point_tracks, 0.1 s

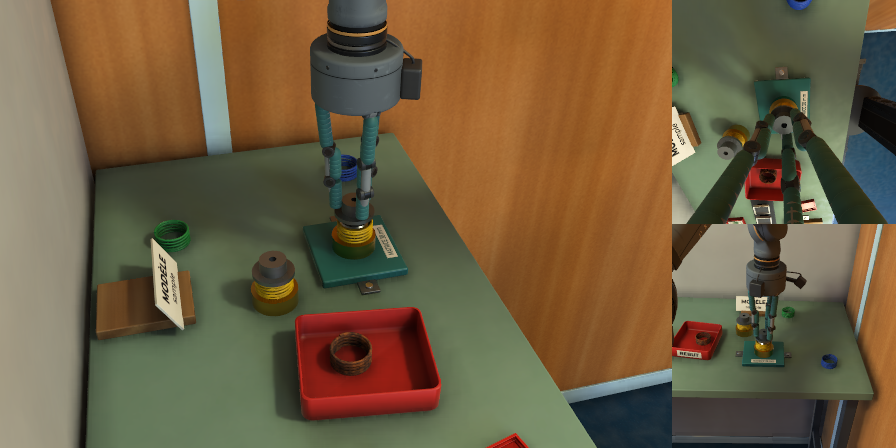R 23 -31 873, 0 81 59, 60 -48 64, 30. Camera 580, 0 -80 -59
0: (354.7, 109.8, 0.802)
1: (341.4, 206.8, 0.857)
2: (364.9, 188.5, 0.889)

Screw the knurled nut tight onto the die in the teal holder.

0: (354.6, 114.4, 0.806)
1: (343.3, 209.1, 0.864)
2: (362.7, 193.9, 0.890)
